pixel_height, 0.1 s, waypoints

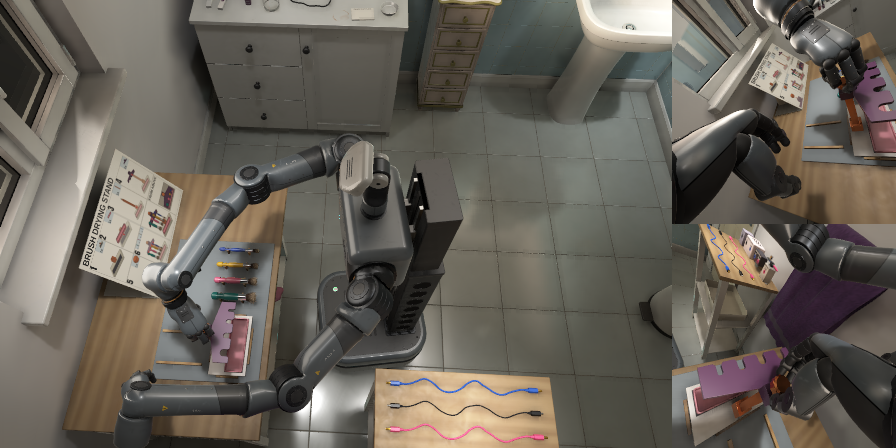R -380 1362 349, 0 100 0, 55 0 -84, 25, tips 17 24 124, 25 66 125, 6 65 125, -13 40 67. L -477 1320 169, 1 100 1, 53 0 -85, 46, tips 17 -15 124, 26 -78 125, 6 -78 125, -13 -40 66. Base. Camera 1597, -1 90 44, 100 1 0

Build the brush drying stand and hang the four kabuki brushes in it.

R203326234500500500484t501511498i500498500m500496498r500500497 L153392277500500500501t500500500i500501500m500501500r500500499 B500500500
